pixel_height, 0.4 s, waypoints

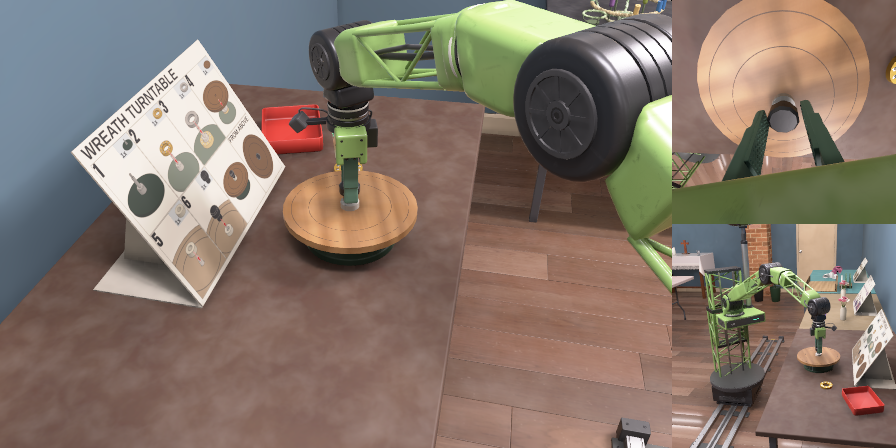R 4 609 905, 0 100 0, -7 0 100, 42. Base. Camera 702, -2 60 80, 100 3 0

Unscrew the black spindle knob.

R349192093500485500458 B500500500
